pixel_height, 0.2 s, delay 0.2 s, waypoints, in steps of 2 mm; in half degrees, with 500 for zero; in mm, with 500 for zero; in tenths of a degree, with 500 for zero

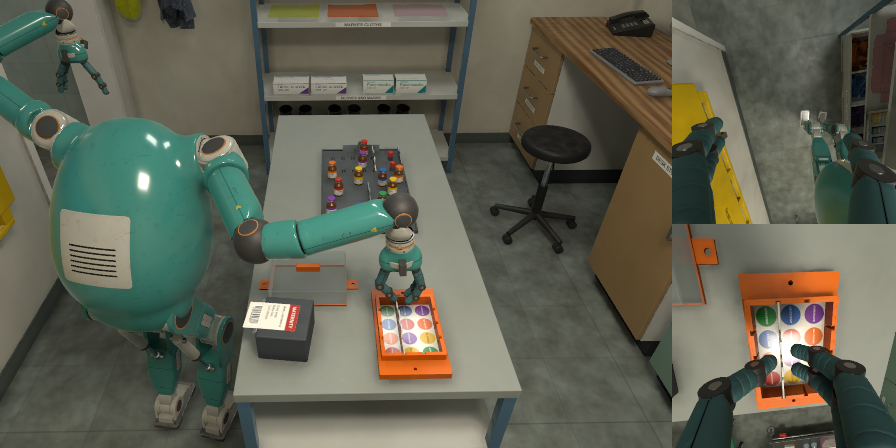R 143 821 816, 8 100 0, 100 -8 2, 14, tips 0 -16 145, 12 15 147, -12 15 147. L -804 646 1564, 0 100 0, 98 0 -19, 126, tips 0 75 145, 12 -74 147, -12 -74 147. Base. Camera 1772, 0 61 80, 100 0 0

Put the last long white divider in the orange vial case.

R400291481500500500499t500500500i500500500m500500500 L082087563 B500500501
